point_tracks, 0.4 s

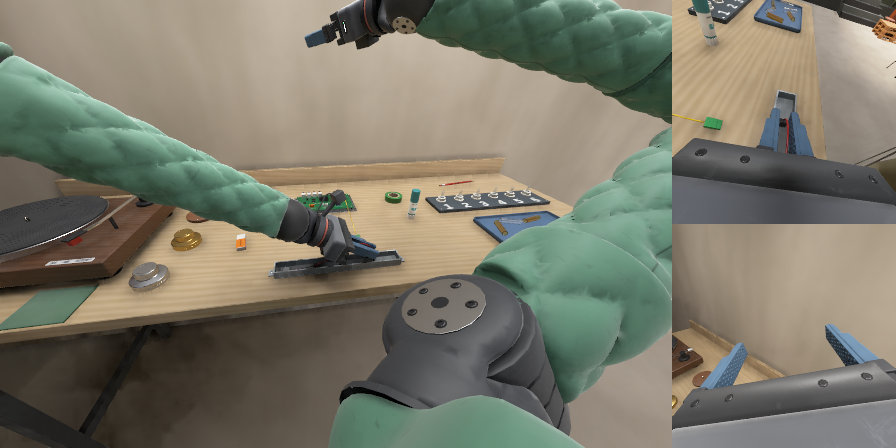R -10 -421 484, -61 -37 70, 71 -65 28, 110. L 83 62 525, 86 34 37, 15 54 -83, 13. Camera 1225, 0 -84 -54
0: (370.7, 11.8, 0.400)
1: (308.1, 40.5, 0.465)
2: (351.1, 16.4, 0.502)
10: (325.1, 233.0, 0.480)
11: (372.3, 254.0, 0.511)
12: (368.3, 245.0, 0.539)

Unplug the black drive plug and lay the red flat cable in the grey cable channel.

0: (370.7, 12.0, 0.400)
1: (308.0, 40.6, 0.466)
2: (351.1, 16.4, 0.502)
10: (324.9, 230.5, 0.477)
11: (373.4, 253.8, 0.502)
12: (367.6, 240.9, 0.541)
